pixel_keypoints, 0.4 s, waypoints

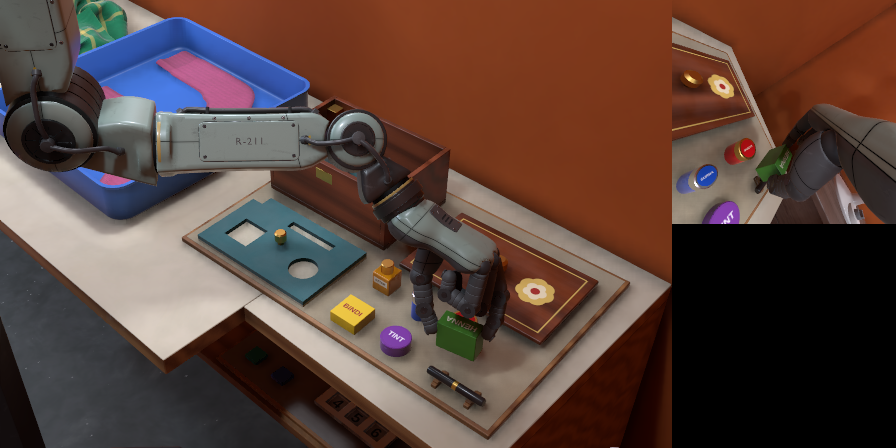R 153 124 1107, 4 95 31, 94 7 -33, 32, tips 20 22 149, 20 92 150, 8 53 76, -13 51 68. Camera 891, 0 -77 -64

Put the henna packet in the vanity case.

R607427510592564507620569511t501511499i501490499m500500500r500500500
